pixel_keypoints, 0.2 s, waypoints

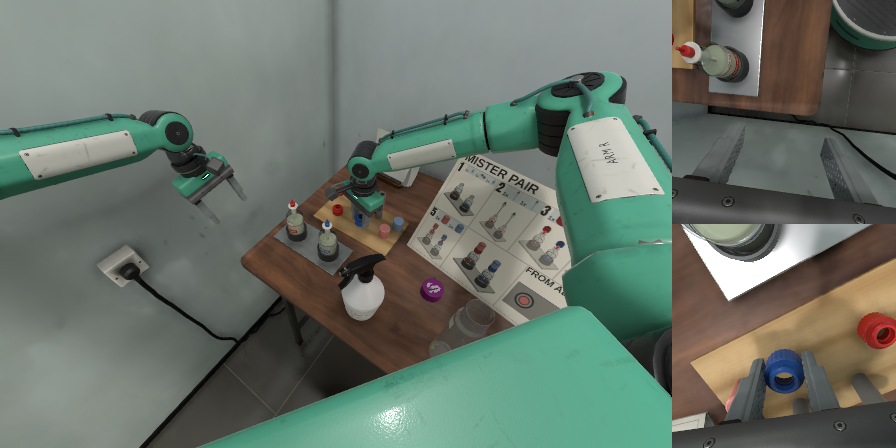R 70 -12 809, 1 64 76, -60 -61 52, 33. L -256 -41 670, 27 62 74, -65 68 -34, 72. Base. Head -18 49. Camera 667, 0 -65 -76

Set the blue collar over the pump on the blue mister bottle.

R519434435519488453514481432 L368443517398513511418465508 B500500500
